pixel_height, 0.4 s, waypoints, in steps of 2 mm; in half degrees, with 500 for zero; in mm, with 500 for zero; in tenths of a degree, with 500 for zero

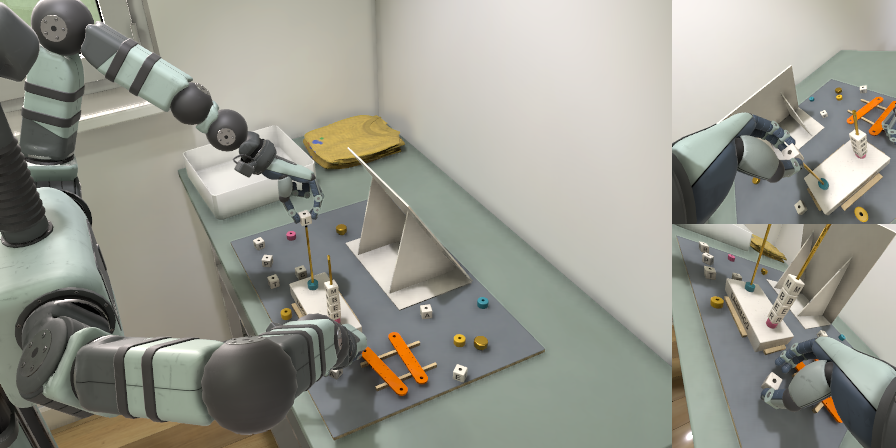R -61 831 760, -25 95 17, 58 1 81, 33, tips 13 16 105, 20 62 106, 5 62 105, -8 34 55. L -103 661 957, 12 95 -28, -94 2 -35, 16, tips 13 -25 105, 20 -54 105, 5 -53 105, -9 -36 47. Base. Camera 1629, -4 58 81, 100 7 0

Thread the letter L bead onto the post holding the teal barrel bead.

R334367393501500499500t500500500i500500500m500500500r500500500 L305226471500500500485t500495499i499500500m500503499r500501504 B500500500
